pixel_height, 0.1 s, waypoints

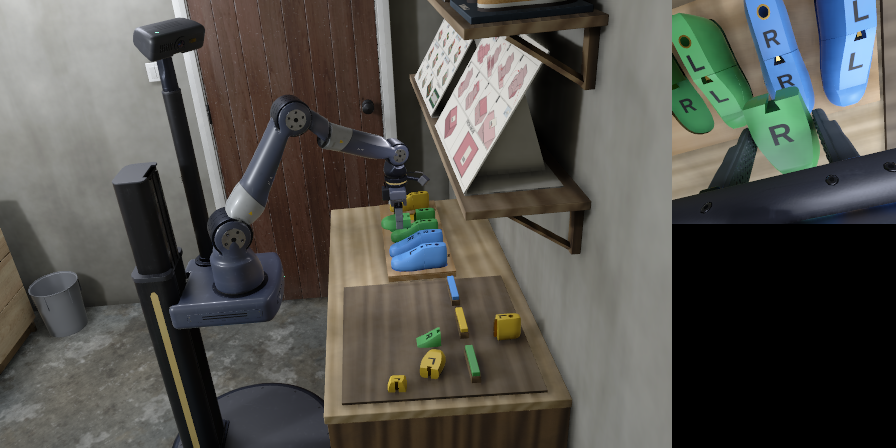R 104 873 1699, 0 100 -1, 0 -1 -100, 58. Base. Camera 1005, -5 45 89, 99 10 0

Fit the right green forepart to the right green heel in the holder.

R399215132502502499490 B500500500
